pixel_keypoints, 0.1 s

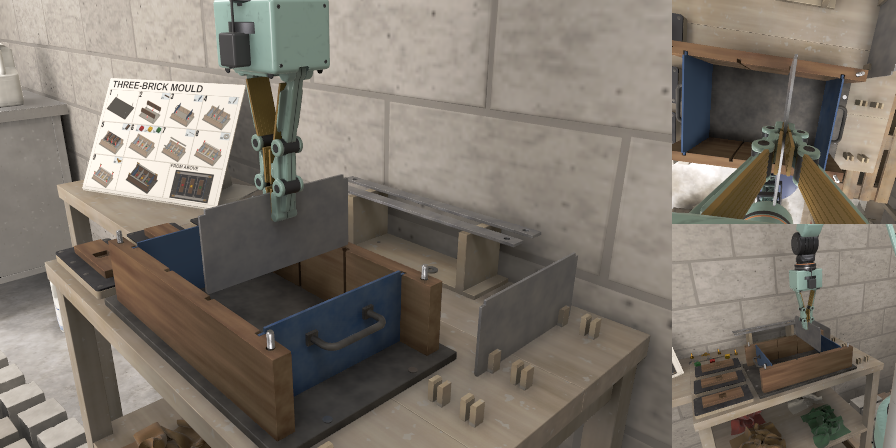R -71 -29 751, 1 94 35, 66 25 -71, 3. Base. Camera 448, -2 -94 -35

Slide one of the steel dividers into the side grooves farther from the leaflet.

R438325501439464499448469504 B500500500
